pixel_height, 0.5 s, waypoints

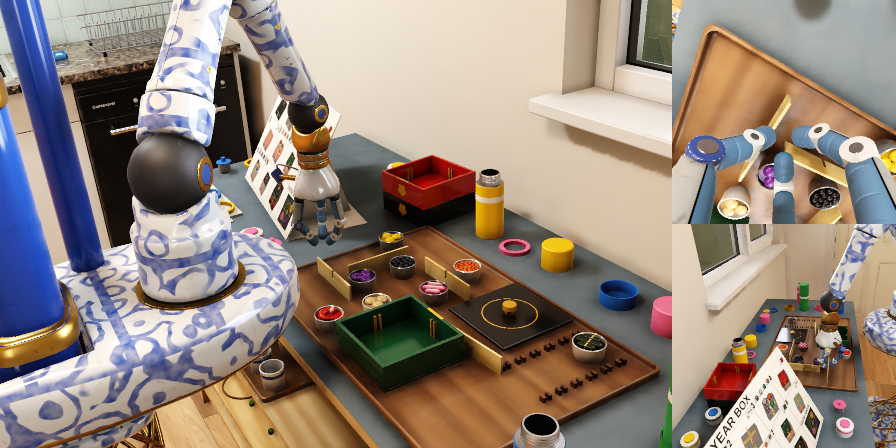R -79 631 1267, 1 100 0, 89 -1 46, 17, tips 0 -17 146, 14 8 147, -14 8 146. Base. Camera 725, -4 43 90, 100 8 0

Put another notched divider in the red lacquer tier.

R328263045500502501501t500500500i501500500 B500500500
